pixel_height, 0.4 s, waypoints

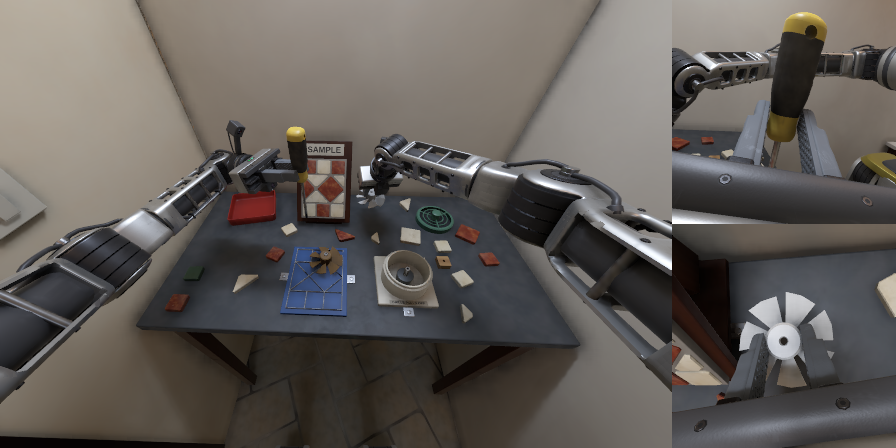R 111 419 560, -6 87 48, 99 0 12, 30. L -75 232 377, 89 -22 -39, -40 0 -92, 27. Base. Head 0 45. Camera 525, 0 71 71, 100 0 0

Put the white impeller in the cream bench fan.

R393226112498536500470 L296170293500500500473 B500500500
